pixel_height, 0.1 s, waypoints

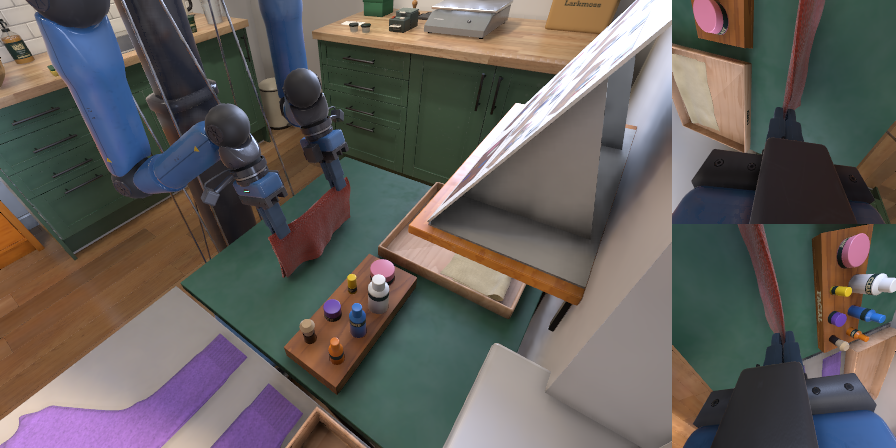R -149 475 507, 26 94 -20, 73 -33 -59, 6. L -30 476 657, 26 95 -20, -73 32 60, 5. Base. Camera 608, -5 68 74, 100 7 0

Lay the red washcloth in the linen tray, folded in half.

R305214148498500498501 L359170147498499497495 B500500500
